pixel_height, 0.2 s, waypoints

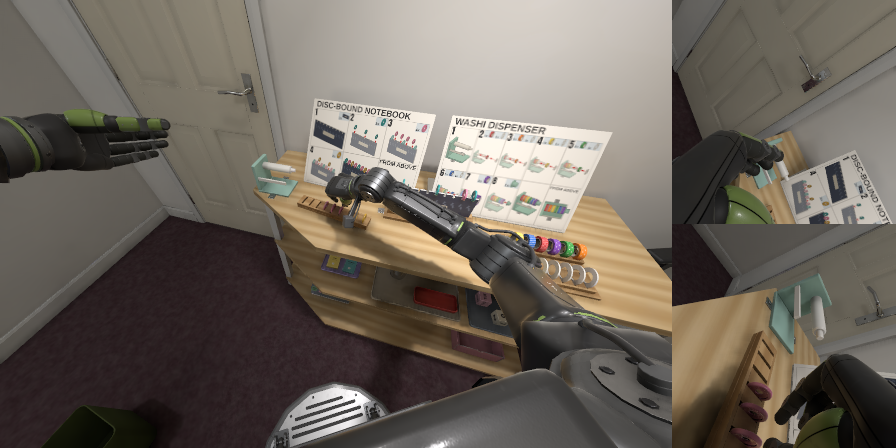R 14 478 548, 10 88 46, -86 -16 48, 5, tips 15 33 124, 16 61 125, 7 43 74, -10 40 66, -21 39 60. L -287 157 363, 78 20 59, 62 -35 -70, 96, tips 15 12 123, 21 -106 124, 4 -106 125, -13 -107 122, -28 -104 102. Base. Camera 546, 0 73 69, 100 0 0

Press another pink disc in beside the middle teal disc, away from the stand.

R340204055500500500501t500500500i500500500m500500500r500500500l500500500 L157126389500500500500
